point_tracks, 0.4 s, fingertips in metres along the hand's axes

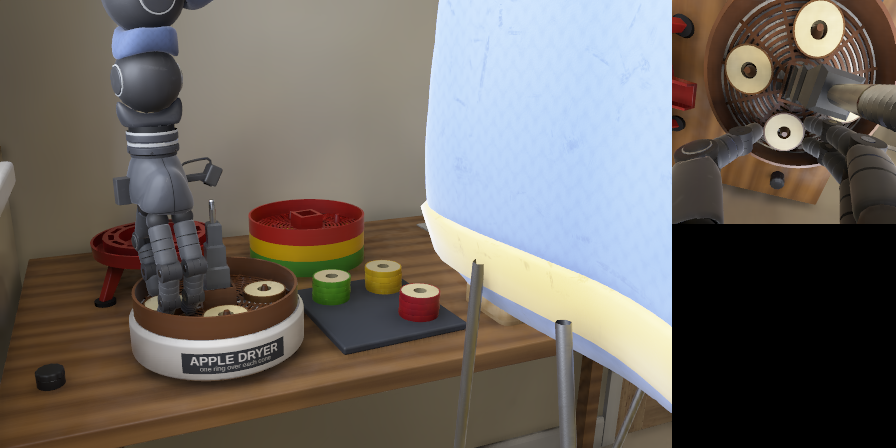R -215 86 817, 1 96 28, 56 23 -80, 53, tips 0 -40 177, 15 35 178, -15 36 178. Base. Camera 400, 0 -96 -28
0: (157.2, 198.8, 0.784)
1: (155.7, 282.1, 0.846)
2: (176.0, 300.1, 0.789)
3 thumb: (0.000, -0.040, 0.177)
4 index: (0.015, 0.035, 0.178)
5 middle: (-0.015, 0.036, 0.178)
base: (0.000, 0.000, 0.000)

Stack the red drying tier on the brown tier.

0: (156.6, 191.2, 0.781)
1: (154.9, 275.1, 0.845)
2: (175.8, 293.1, 0.785)
4 index: (0.015, 0.038, 0.178)
5 middle: (-0.015, 0.038, 0.178)
